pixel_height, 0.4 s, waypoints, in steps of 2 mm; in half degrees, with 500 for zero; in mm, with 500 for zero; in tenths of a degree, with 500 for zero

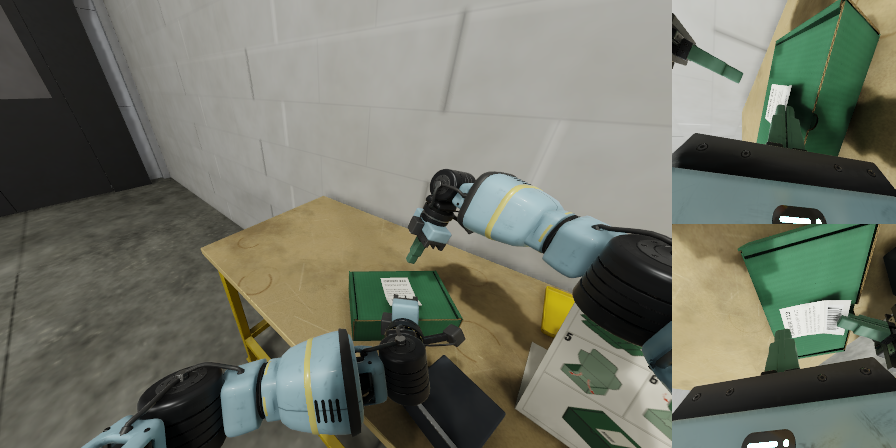R 200 390 475, -26 96 0, 2 0 -100, 0. L 164 445 368, 30 39 87, 1 91 -41, 0. Base. Camera 1325, 0 52 86, 100 0 0

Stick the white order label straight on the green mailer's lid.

R401266453500499499501 L405304440500500500500 B500500500
